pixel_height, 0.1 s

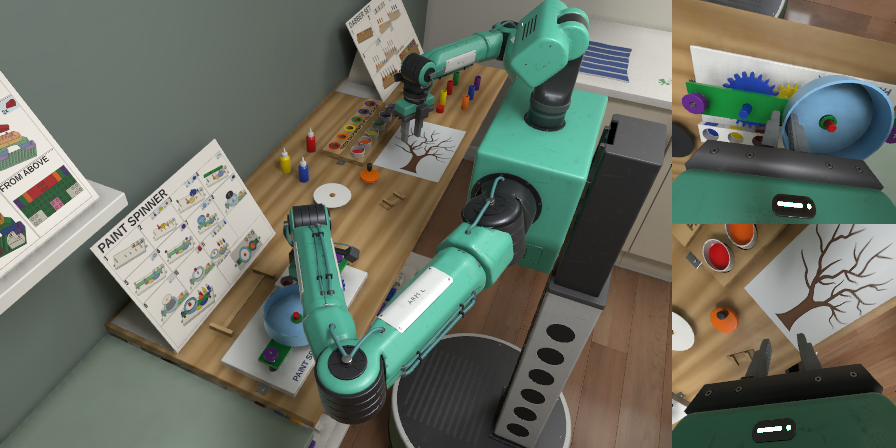R 214 928 1373, -1 100 0, 81 0 59, 38. L -58 967 820, -1 100 1, -44 0 -90, 14. Base. Camera 1050, 0 68 73, 100 0 0

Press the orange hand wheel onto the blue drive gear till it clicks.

R411133123500500500500 L311287089500500500505 B500500500
